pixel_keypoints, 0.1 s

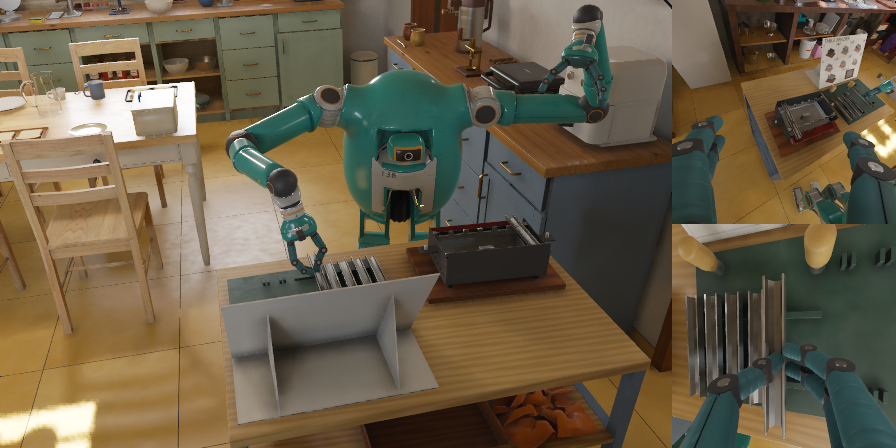R -60 112 1519, 30 90 31, -93 34 -11, 0, tips 0 -9 145, 12 7 146, -12 7 146. L 612 -340 1551, -29 92 -27, -95 -24 21, 126, tips 0 75 145, 12 -74 147, -12 -74 147. Base. Camera 940, -3 -86 -51

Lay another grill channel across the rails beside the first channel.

R461490493479552493472556493t500519489i500487494m500485493 L741245500 B500500500
